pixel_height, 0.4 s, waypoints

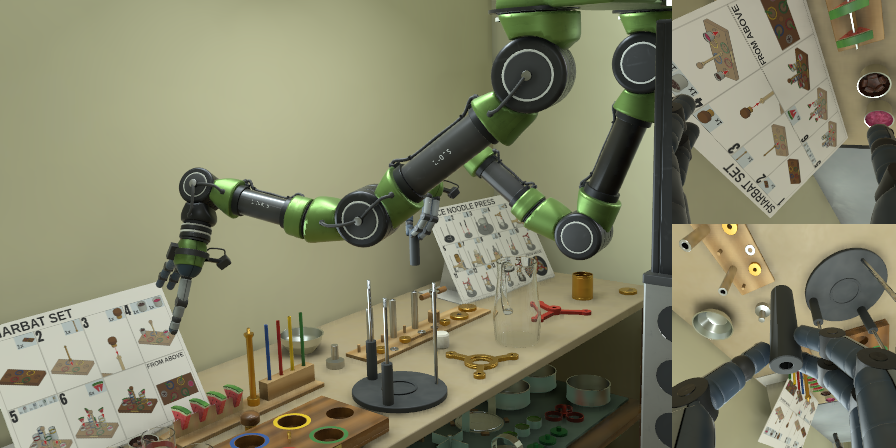R 164 422 1964, -33 93 -15, 46 2 -89, 15, tips 0 -17 145, 12 16 147, -12 14 146. L -350 469 1609, -44 87 22, 25 35 -90, 126, tips 0 75 145, 12 -74 147, -12 -74 147. Base. Camera 744, -1 20 98, 100 5 0

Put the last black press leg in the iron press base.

R429234352502456495485t500507498i500493498m500495498 L169303275500500500500 B500500500
